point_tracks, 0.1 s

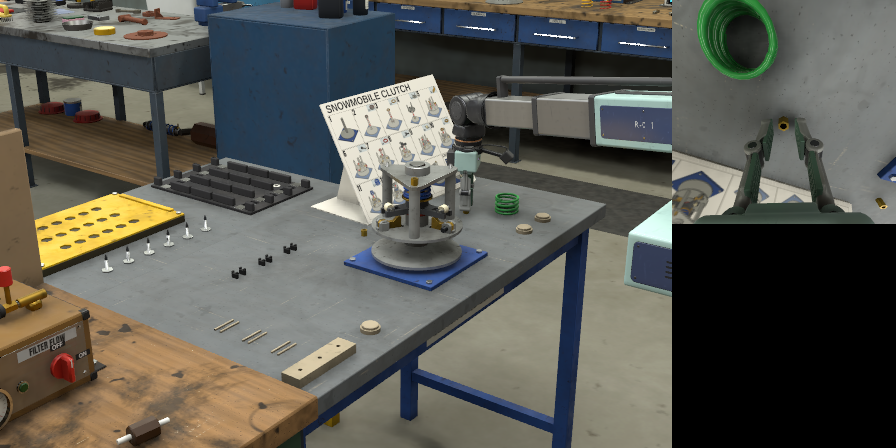R 311 -53 2228, 2 93 36, -28 35 -89, 27. Base. Camera 795, -2 -93 -36
0: (466.9, 152.7, 2.185)
1: (466.9, 197.7, 2.249)
2: (463.9, 204.3, 2.207)
base: (0.000, 0.000, 0.000)

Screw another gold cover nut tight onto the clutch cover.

0: (466.8, 157.3, 2.189)
1: (466.7, 202.1, 2.253)
2: (463.7, 208.7, 2.211)
